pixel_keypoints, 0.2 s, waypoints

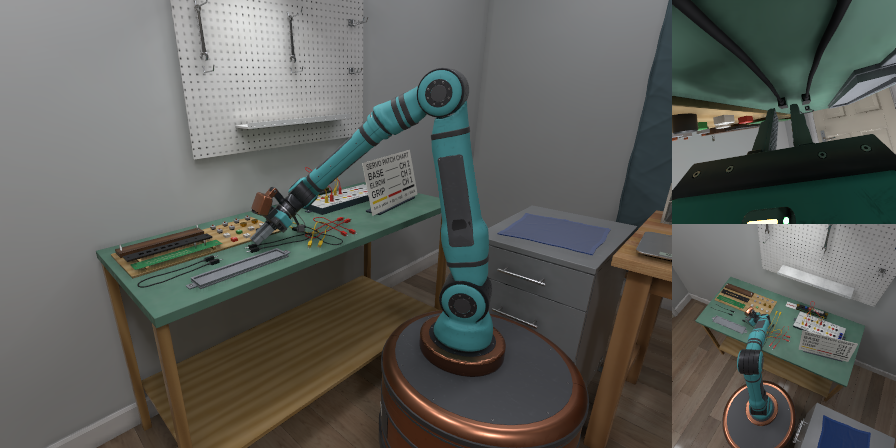R -262 51 1274, -68 70 -22, 54 27 -79, 19. Base. Camera 1252, -2 -94 -34

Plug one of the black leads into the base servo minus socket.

R445489501417524501421529501 B500500500
